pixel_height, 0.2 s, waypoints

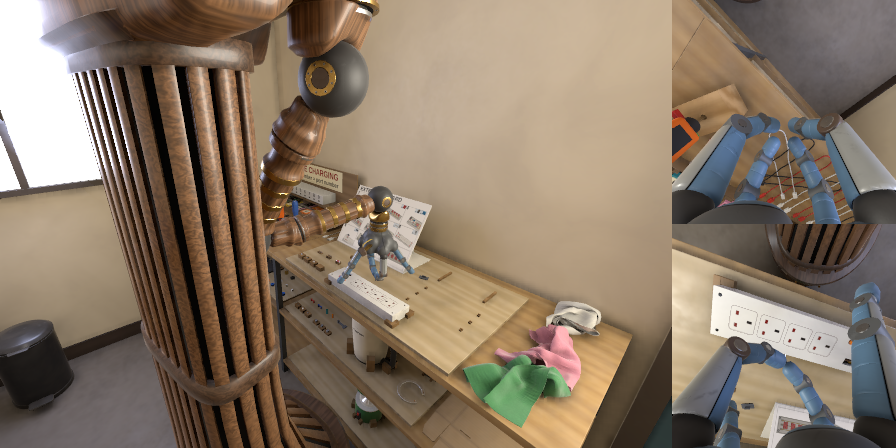R 140 573 932, 0 100 0, -22 0 98, 2, tips 0 -10 164, 127 0 172, 0 11 164, -131 0 170. L -439 547 1493, 0 100 0, -76 0 -65, 24, tips 0 22 179, 21 0 179, 0 -21 179, -22 0 179. Camera 677, 0 37 93, 100 0 0

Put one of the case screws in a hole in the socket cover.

R387281104499494500499t500505497i505500496m500493495r499500499 L249213130500500500501t500500500i500500500m500500500r500500500
